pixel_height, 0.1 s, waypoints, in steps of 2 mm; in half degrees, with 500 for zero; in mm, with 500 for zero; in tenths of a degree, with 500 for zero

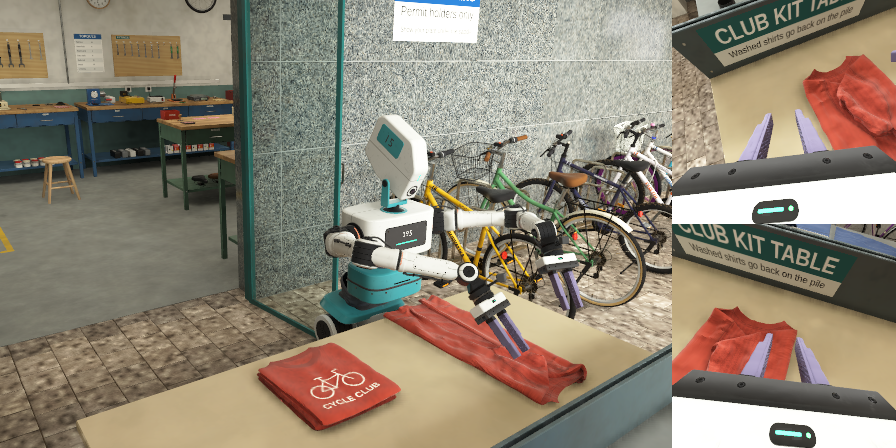R 537 826 1472, 53 68 -50, -68 0 -73, 42. L 771 793 1708, 23 77 -60, -94 0 -35, 42. Base. Camera 1741, 1 30 95, 100 -2 0

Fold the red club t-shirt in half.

R520355455499500498500 L574315467493498497500 B500500500
